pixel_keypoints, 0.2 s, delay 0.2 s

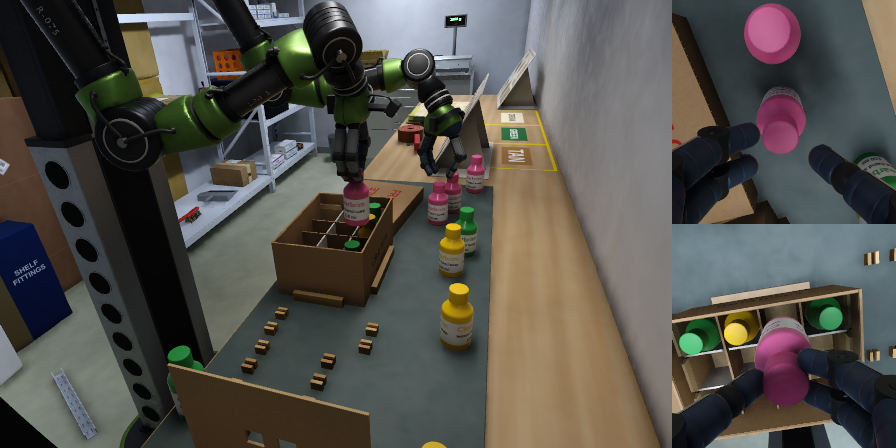R 36 -97 750, 6 90 43, -39 42 -82, 19, tips 0 -19 145, 12 17 147, -12 17 146. L 250 -128 984, 7 89 45, 65 30 -70, 31, tips 0 25 145, 12 -24 147, -12 -24 147. Base. Camera 496, -7 -89 -45

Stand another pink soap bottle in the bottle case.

R516323502521420494517426511t500514495i500487496m500489496 L604346502610424505595418500t500500500i500500500m500500500 B500500500
